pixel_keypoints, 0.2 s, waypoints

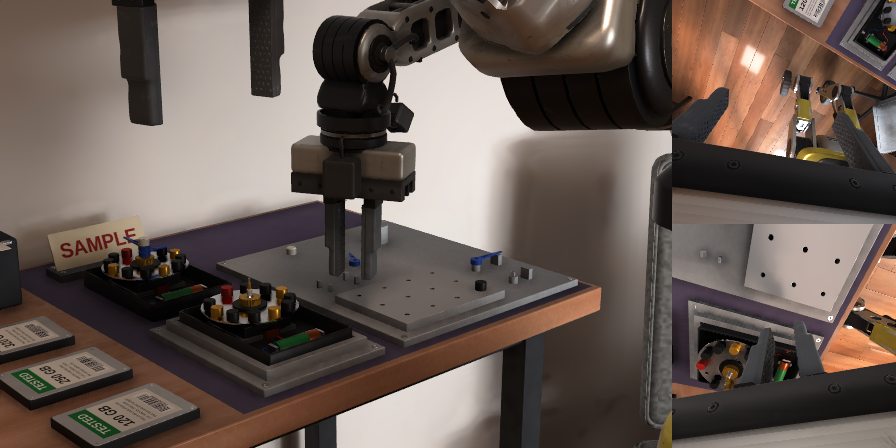R 17 39 1084, 0 96 28, 94 9 -32, 22. L -84 -89 738, 1 96 29, 57 -24 78, 110. Base. Camera 1266, -1 -96 -28

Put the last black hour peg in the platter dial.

R562372522541544522581550522 B500500500
